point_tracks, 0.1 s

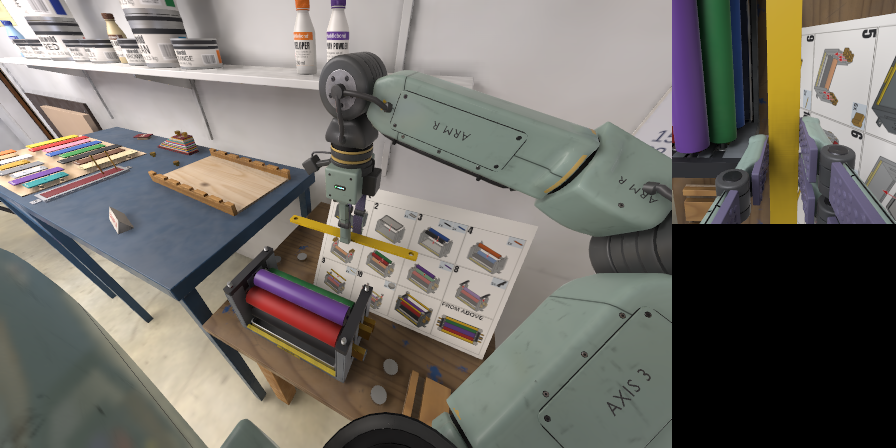R 25 13 443, 1 76 65, 43 -59 69, 20. Base. Head 32 39. Camera 1355, 0 -77 -64
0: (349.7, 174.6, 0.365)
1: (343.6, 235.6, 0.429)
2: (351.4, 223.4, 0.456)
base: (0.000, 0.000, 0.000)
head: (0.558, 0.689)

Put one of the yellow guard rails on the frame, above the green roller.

0: (321.8, 190.8, 0.372)
1: (321.6, 245.5, 0.442)
2: (326.3, 239.2, 0.456)
